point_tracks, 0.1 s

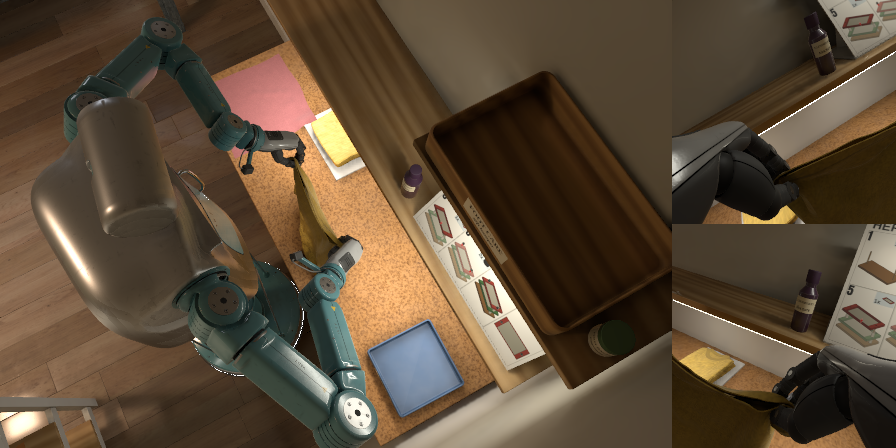R 7 55 1380, -20 -14 97, 86 -50 11, 0, tips 15 46 121, 25 53 125, 4 55 124. L -109 -156 1448, 20 48 85, -88 47 -5, 0, tips 16 -45 122, 19 -59 125, 4 -54 123. Base. Camera 1698, -1 -30 -95
0: (349.1, 255.0, 1.264)
1: (334.4, 247.4, 1.379)
2: (341.4, 243.3, 1.381)
3: (0.015, 0.046, 0.121)
4: (0.025, 0.053, 0.125)
5: (0.004, 0.055, 0.124)
10: (279.1, 133.9, 1.345)
11: (289.1, 164.3, 1.447)
12: (296.0, 160.7, 1.448)
13: (0.016, -0.045, 0.122)
14: (0.019, -0.059, 0.125)
15: (0.004, -0.054, 0.123)
base: (0.000, 0.000, 0.000)

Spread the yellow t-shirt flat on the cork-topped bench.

0: (347.4, 254.6, 1.276)
1: (336.2, 248.2, 1.393)
2: (343.5, 244.3, 1.395)
3: (0.018, 0.065, 0.112)
4: (0.020, 0.037, 0.117)
5: (0.005, 0.048, 0.121)
10: (280.9, 138.3, 1.357)
11: (291.3, 166.2, 1.462)
12: (297.9, 162.3, 1.463)
13: (0.019, -0.064, 0.112)
14: (0.020, -0.039, 0.117)
15: (0.004, -0.050, 0.121)
